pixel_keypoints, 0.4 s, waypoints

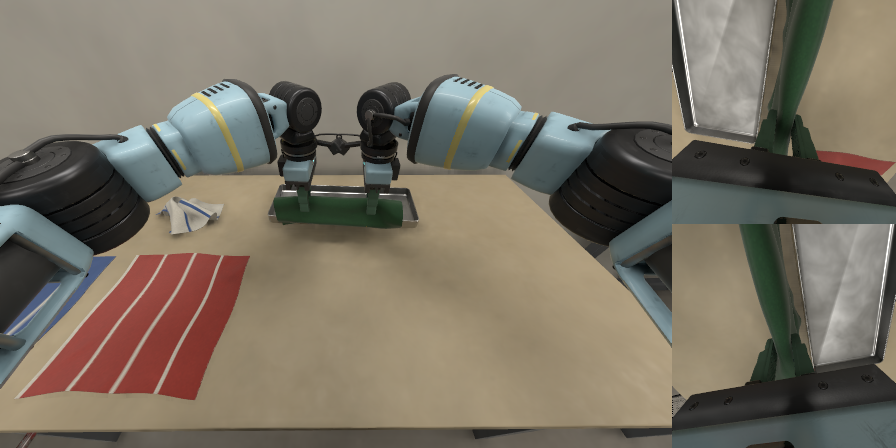R 81 -43 521, 0 73 69, 5 -69 73, 21. L -72 -50 529, 0 73 69, -7 69 -72, 21. Base. Head 0 43. Camera 1287, 0 -73 -68

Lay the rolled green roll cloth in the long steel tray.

R540399497534477504533465491 L464395496469472503470460490 B515497499 E500501
